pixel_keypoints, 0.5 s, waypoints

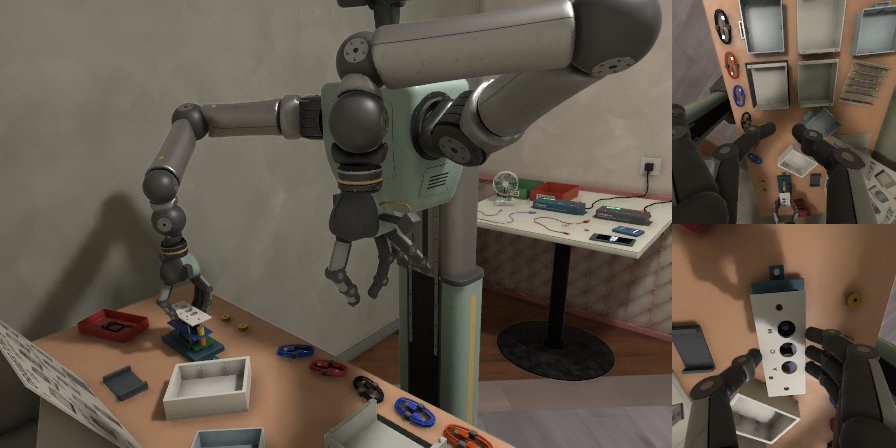R -365 209 1193, 7 94 34, 70 -29 66, 49, tips 0 -35 145, 23 32 147, 0 32 146, -23 32 146. L 39 94 686, 5 95 29, -79 21 -57, 18, tips 0 18 145, 23 -103 129, 0 -17 147, -23 -103 129. Base. Camera 645, -5 -95 -30

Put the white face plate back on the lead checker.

R343569505342642508361628500t500506499i500497499m500497499r500497499 L524475500515603498537591502t500500500i500500500m500499500r500500500 B500500500
